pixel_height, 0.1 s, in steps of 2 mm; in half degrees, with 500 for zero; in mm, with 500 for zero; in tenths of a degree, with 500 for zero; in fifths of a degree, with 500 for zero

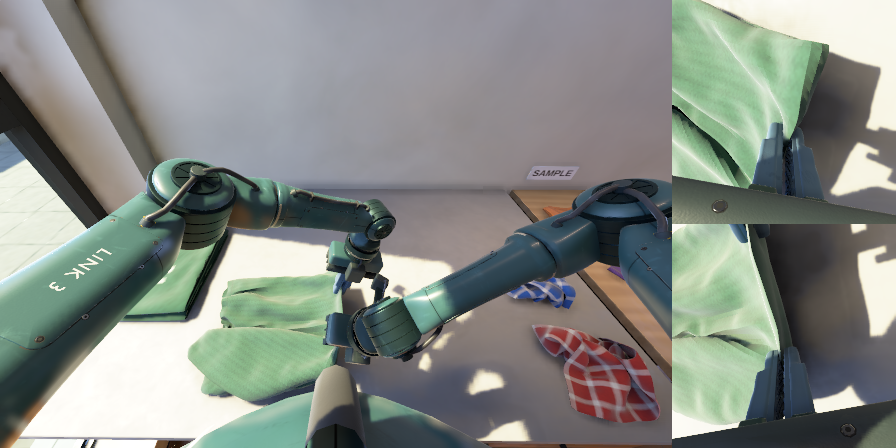R 10 510 235, -30 89 34, 95 32 0, 4. L 9 509 351, -30 95 -6, 95 31 1, 5. Base. Head 0 41. Camera 1404, 0 66 75, 100 0 0

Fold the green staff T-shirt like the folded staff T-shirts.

R353343435500500492498 L350293436501500492495 B500500500 E500500
